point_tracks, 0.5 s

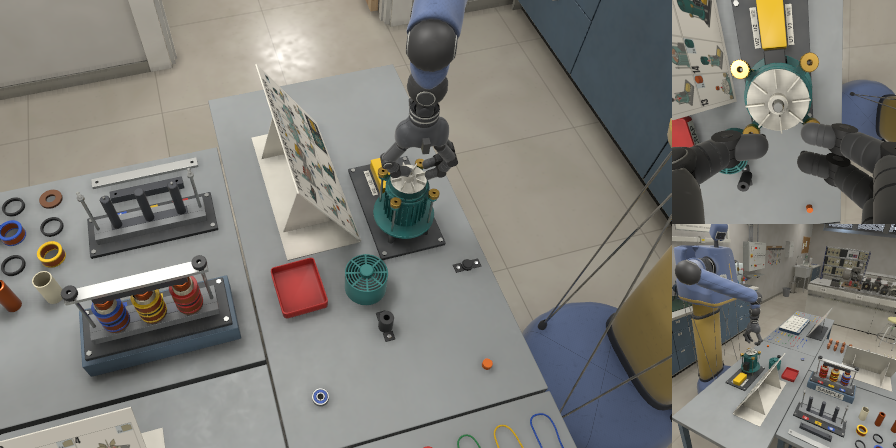R 180 -114 1409, 3 56 83, 99 -11 4, 28, tips 0 -26 159, 15 25 160, -15 24 160. Base. Camera 1357, 0 -56 -83
0: (420.3, 135.6, 1.309)
1: (405.3, 172.9, 1.408)
2: (426.6, 170.6, 1.410)
3: (0.000, -0.026, 0.159)
4: (0.015, 0.025, 0.160)
5: (-0.015, 0.024, 0.160)
base: (0.000, 0.000, 0.000)

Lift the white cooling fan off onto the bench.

0: (412.1, 136.7, 1.352)
1: (398.0, 172.6, 1.451)
2: (418.6, 170.4, 1.453)
3: (0.000, -0.026, 0.158)
4: (0.015, 0.025, 0.159)
5: (-0.015, 0.024, 0.159)
